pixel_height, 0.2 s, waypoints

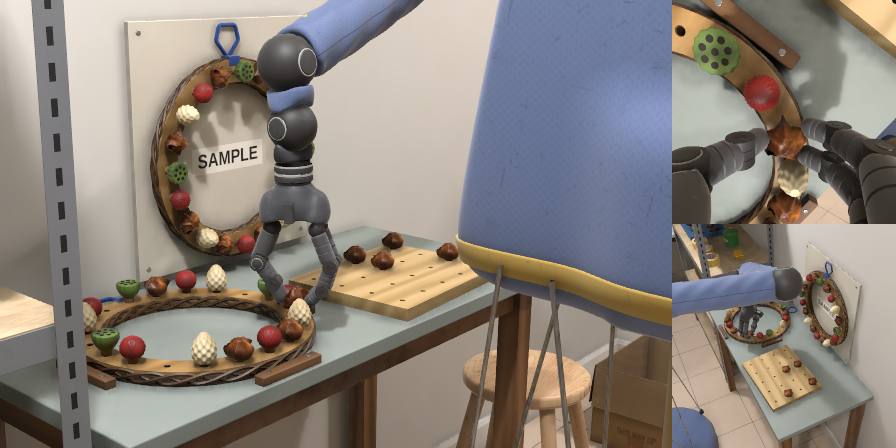R -60 481 1453, 2 100 -2, 99 -2 -15, 28, tips 0 -26 176, 15 25 178, -15 25 178. Base. Camera 546, 0 25 97, 100 0 0

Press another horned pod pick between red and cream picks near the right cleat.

R296292062500500500485t500516495i500489496m500489496 B500500500
